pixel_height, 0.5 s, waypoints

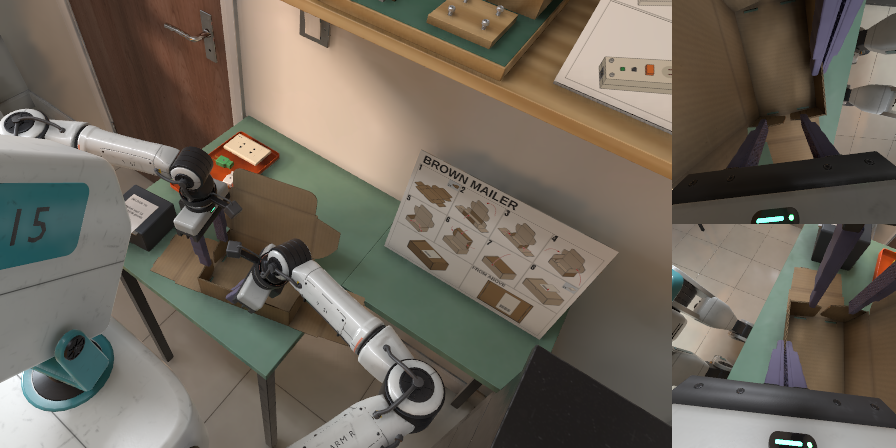R -140 906 493, -47 87 18, 35 0 94, 2. L -198 878 595, 3 100 1, -37 2 -93, 61. Base. Camera 955, 7 79 61, 100 -9 0

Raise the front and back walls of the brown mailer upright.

R234294045500503500498 L213253054497500500501 B500500500
